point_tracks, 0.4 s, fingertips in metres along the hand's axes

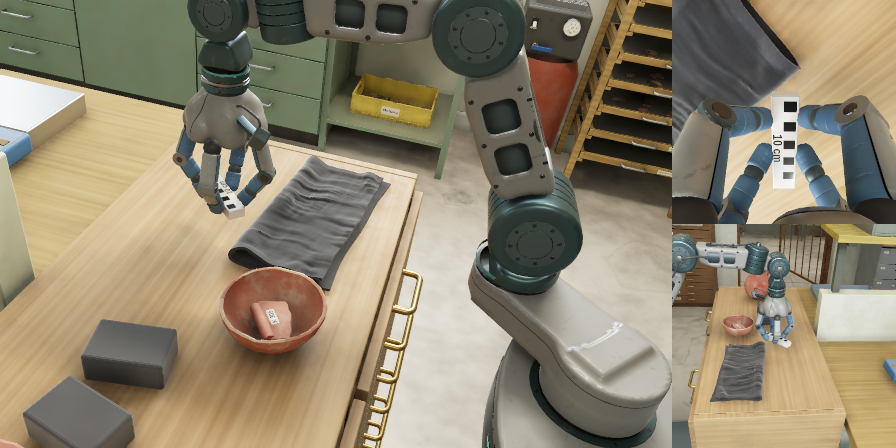R -157 -46 873, -11 80 59, -97 -21 11, 35, tips 0 -26 158, 29 0 157, 0 28 157, -27 0 157. Camera 578, 11 -80 -59
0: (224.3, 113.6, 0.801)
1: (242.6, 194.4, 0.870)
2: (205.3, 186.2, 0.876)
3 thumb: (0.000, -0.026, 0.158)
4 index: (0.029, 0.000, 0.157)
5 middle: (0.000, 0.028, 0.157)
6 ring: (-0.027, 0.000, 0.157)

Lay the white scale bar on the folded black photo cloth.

0: (286.3, 103.6, 0.844)
1: (293.1, 182.5, 0.908)
2: (270.0, 173.4, 0.921)
3 thumb: (0.000, -0.015, 0.154)
4 index: (0.013, 0.000, 0.150)
5 middle: (0.001, 0.013, 0.150)
6 ring: (-0.013, 0.000, 0.150)
